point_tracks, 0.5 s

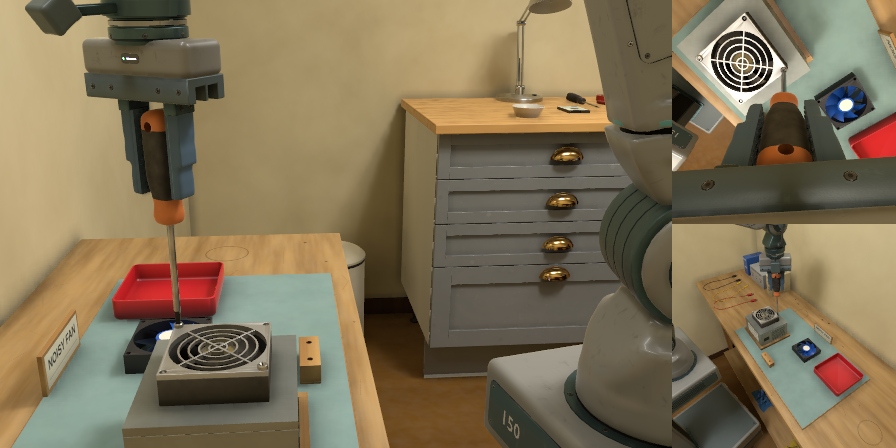R -152 -38 576, 1 95 33, -89 -15 44, 32. Camera 408, 0 -95 -30
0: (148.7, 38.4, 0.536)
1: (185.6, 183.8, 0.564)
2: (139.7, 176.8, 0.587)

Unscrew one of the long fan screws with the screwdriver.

0: (157.6, 40.8, 0.538)
1: (190.7, 178.4, 0.590)
2: (145.8, 186.2, 0.564)
